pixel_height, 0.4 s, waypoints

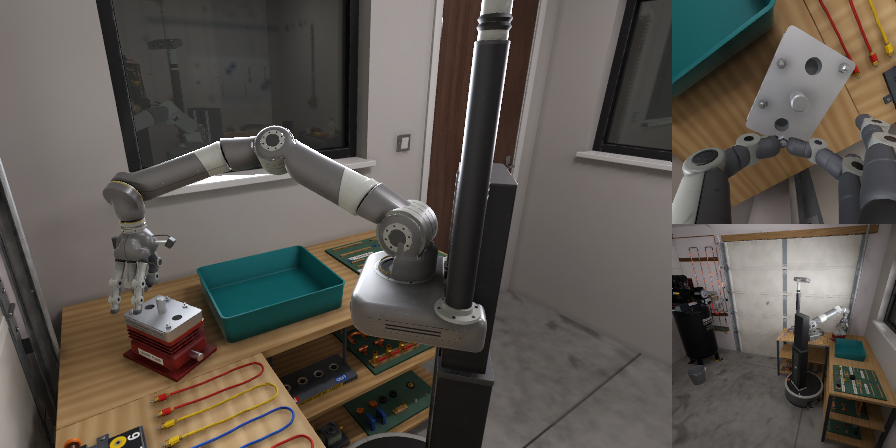R -530 546 941, 1 100 0, -7 0 -100, 6, tips 0 -16 158, 30 100 174, 0 13 160, -30 100 174. Base. Camera 753, 0 35 94, 100 0 0

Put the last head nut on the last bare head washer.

R127298189500476501494t500503499i500502500m500496498r500500500 B500500500
